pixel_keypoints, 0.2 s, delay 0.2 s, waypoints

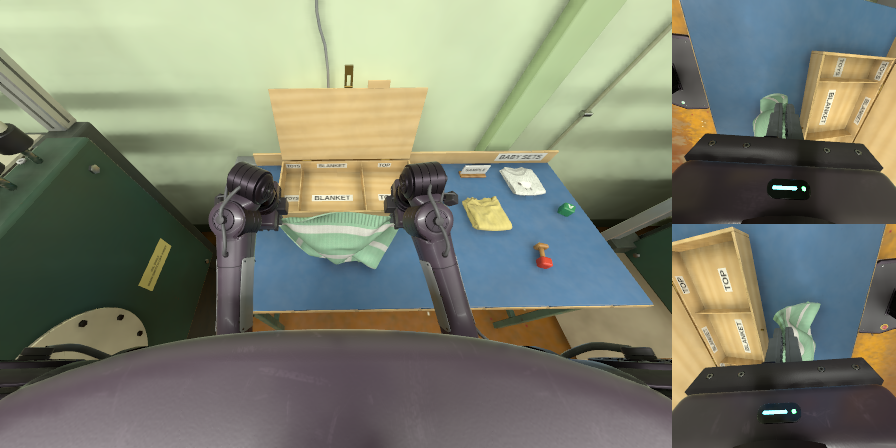R 161 -17 620, 0 30 95, 1 95 -30, 4. L -161 -13 622, 0 31 95, -1 -95 31, 4. Base. Head 0 57. Camera 785, 0 -54 -84

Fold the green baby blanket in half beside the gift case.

R571462489557483490557491494 L429462492442485492441493496 B500500500
